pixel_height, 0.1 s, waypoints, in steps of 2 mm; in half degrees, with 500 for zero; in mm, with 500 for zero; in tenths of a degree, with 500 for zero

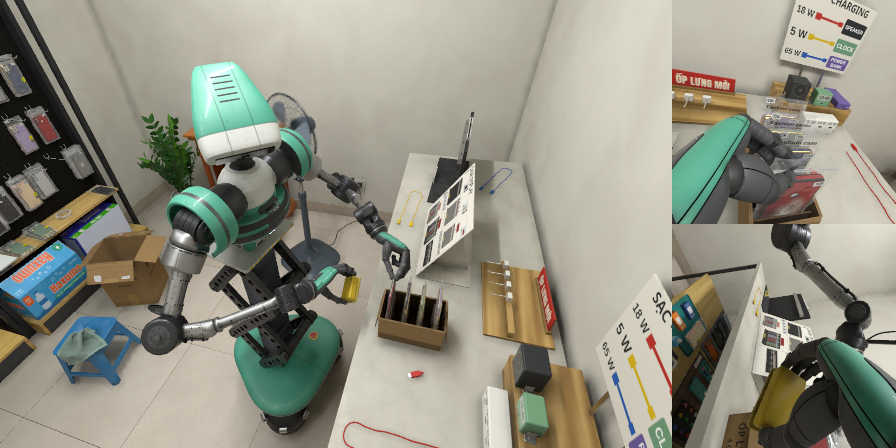R -7 849 717, 76 64 7, 22 -36 91, 71, tips 15 3 124, 21 89 125, 4 90 125, -12 90 122, -27 85 109. L 138 770 692, -13 58 -81, -98 6 20, 0, tips 14 -41 123, 23 -52 124, 4 -54 125, -10 -40 61, -21 -40 55. Base. Camera 1828, -3 63 77, 100 5 0

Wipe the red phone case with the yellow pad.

R345287490500500500485t500515500i500491500m500495500r500497500 L394269540500500500500t505473486i497513494m502515491r500499496l500500497 B500500499
